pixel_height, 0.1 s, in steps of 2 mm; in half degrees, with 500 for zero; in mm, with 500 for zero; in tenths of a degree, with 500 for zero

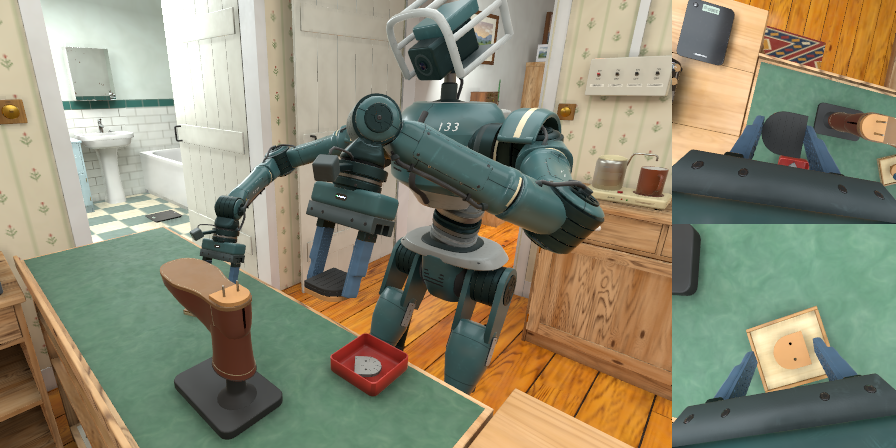R -311 491 919, -16 93 -34, -89 1 45, 78. L -5 236 462, -25 93 -27, -72 1 70, 54. Base. Camera 1335, 0 33 95, 100 0 0

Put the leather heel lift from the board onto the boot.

R216286422500499500500 L332279549500500500490 B500500500
